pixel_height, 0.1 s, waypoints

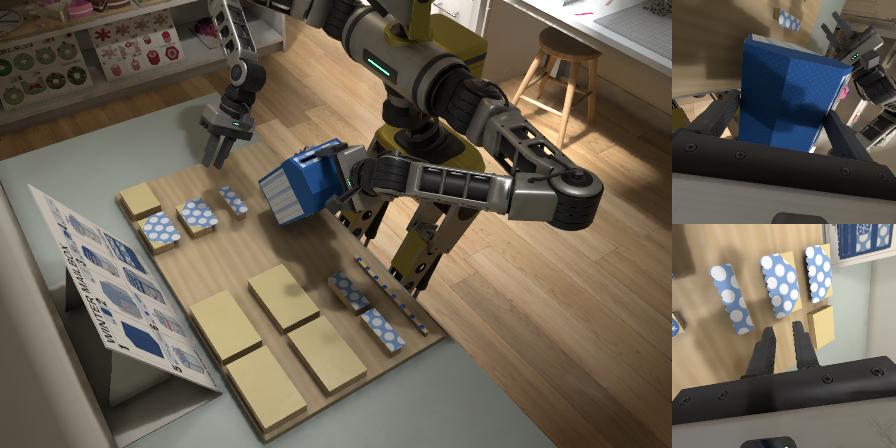R -260 885 1103, -41 84 -35, -70 -54 -47, 22. L 4 801 950, -48 58 65, -34 -81 47, 100. Base. Camera 1018, 1 70 72, 100 -2 0

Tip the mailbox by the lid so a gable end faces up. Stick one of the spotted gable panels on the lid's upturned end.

R197166114499504512500 L308149247455506468492 B500500500
